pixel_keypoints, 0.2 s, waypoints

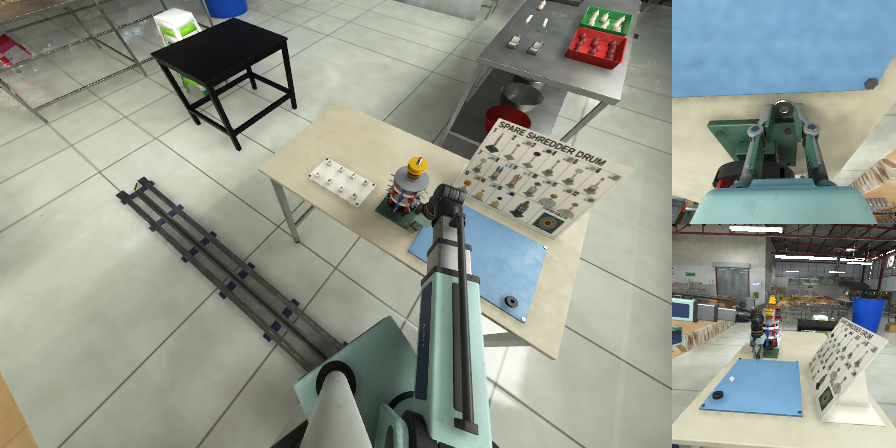R 307 11 880, -13 40 91, -60 70 -39, 25. Base. Camera 783, 0 -49 -87

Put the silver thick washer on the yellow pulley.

R593481489579499485577504496 B500500500
